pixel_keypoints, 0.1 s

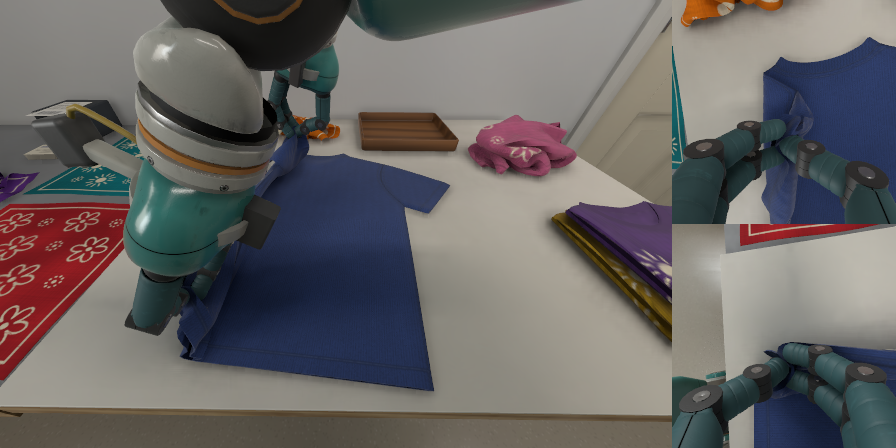R -139 61 215, -48 66 59, 8 -63 77, 0, tips 0 -5 142, 12 7 145, -12 7 144. L -69 -165 418, -27 45 85, 91 42 7, 0, tips 0 5 142, 12 -7 145, -12 -6 144. Base. Head 0 42. Camera 1049, 0 -74 -67

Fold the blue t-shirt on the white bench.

R386471527347619509359592509t500518489i500484492m500485493 L485268519474372515463363516t500480488i500518491m500515492 B500500500 E499500
